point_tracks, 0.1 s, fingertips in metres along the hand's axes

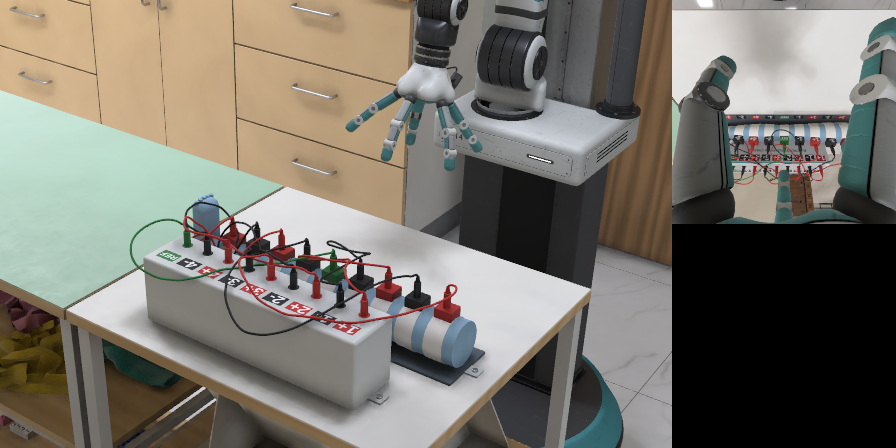R 136 -130 1939, -16 95 27, 2 28 -96, 158, tips 0 -90 147, 113 -36 130, 53 73 146, -53 73 147, -113 -37 129. Base. Camera 1006, 1 -89 -46
0: (426.5, 79.9, 1.906)
1: (409.6, 137.5, 2.024)
2: (418.2, 159.7, 1.853)
3 thumb: (0.000, -0.090, 0.147)
4 index: (0.113, -0.036, 0.130)
5 middle: (0.053, 0.073, 0.146)
6 ring: (-0.053, 0.073, 0.147)
7 little: (-0.113, -0.037, 0.129)
base: (0.000, 0.000, 0.000)

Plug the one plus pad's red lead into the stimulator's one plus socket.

done
